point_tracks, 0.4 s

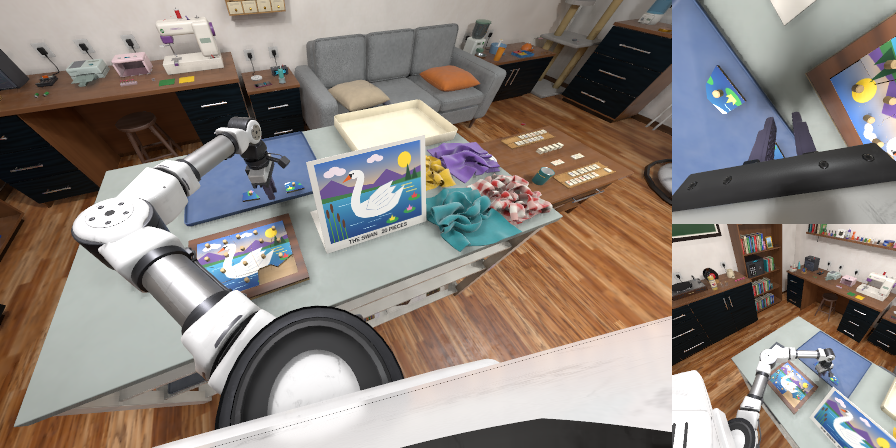R -216 -106 759, 9 61 79, 0 79 -61, 23. Base. Camera 613, 0 -60 -80
0: (258.3, 162.8, 0.665)
1: (272.3, 187.4, 0.772)
2: (270.1, 196.4, 0.746)
base: (0.000, 0.000, 0.000)

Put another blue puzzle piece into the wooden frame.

0: (281.1, 147.3, 0.717)
1: (285.7, 172.1, 0.826)
2: (289.6, 180.2, 0.800)
